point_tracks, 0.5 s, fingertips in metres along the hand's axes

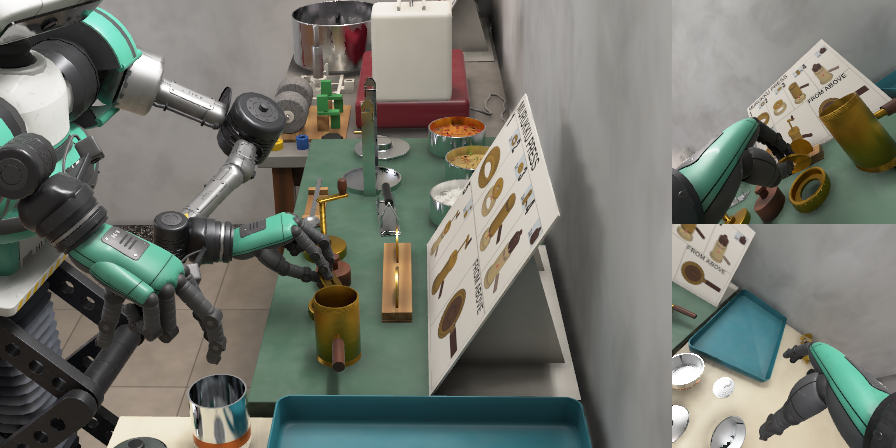R -178 118 1036, 4 89 45, 98 5 -20, 96, tips 15 -12 123, 24 105 124, 6 106 125, -10 40 66, -21 39 60. L -21 70 1496, 73 58 35, -68 68 28, 0, tips 15 -40 124, 24 -52 126, 7 -54 124, -10 -41 56, -22 -41 51. Camera 803, -4 -89 -45
0: (143.2, 234.7, 0.982)
1: (104.4, 336.5, 1.047)
2: (213.4, 345.3, 1.024)
3 thumb: (0.015, -0.012, 0.123)
4 index: (0.024, 0.105, 0.124)
5 middle: (0.006, 0.106, 0.125)
6 ring: (-0.010, 0.040, 0.066)
7 little: (-0.021, 0.039, 0.060)
10: (257.8, 223.5, 1.454)
11: (315.9, 276.1, 1.499)
12: (325.2, 266.9, 1.493)
13 thumb: (0.015, -0.040, 0.124)
14 index: (0.024, -0.052, 0.126)
15 middle: (0.007, -0.054, 0.124)
16 ring: (-0.010, -0.041, 0.056)
17 little: (-0.022, -0.041, 0.051)

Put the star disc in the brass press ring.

0: (143.1, 234.8, 0.982)
1: (104.3, 336.5, 1.047)
2: (213.3, 345.3, 1.024)
4 index: (0.024, 0.106, 0.124)
5 middle: (0.005, 0.106, 0.125)
6 ring: (-0.010, 0.041, 0.066)
10: (255.8, 227.4, 1.458)
11: (315.7, 278.1, 1.502)
12: (324.7, 268.7, 1.496)
13 thumb: (0.017, -0.053, 0.119)
14 index: (0.022, -0.044, 0.123)
15 middle: (0.006, -0.049, 0.122)
16 ring: (-0.010, -0.043, 0.056)
17 little: (-0.021, -0.041, 0.051)
